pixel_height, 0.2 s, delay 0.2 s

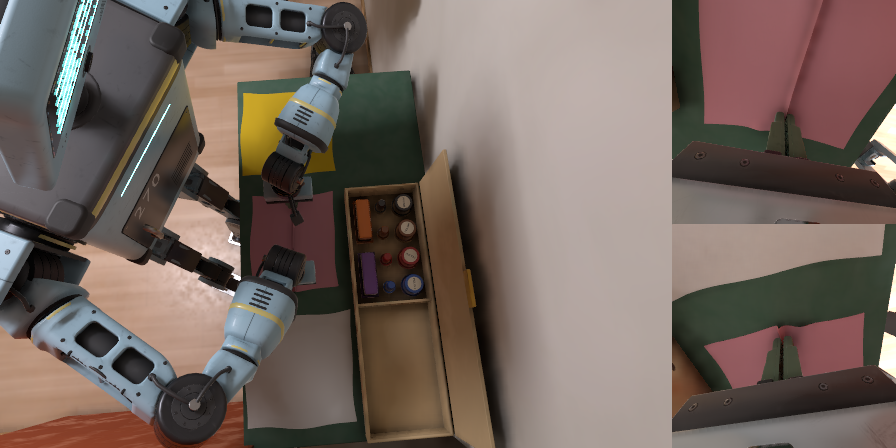R -102 1025 139, -1 100 -1, -100 -1 -8, 2. L -112 1024 339, -1 100 -1, -100 -1 -7, 2. Base. Camera 1039, 0 96 27, 100 0 0

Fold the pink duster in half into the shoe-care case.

R292278047500506499498 L290199047500505500498 B500500500
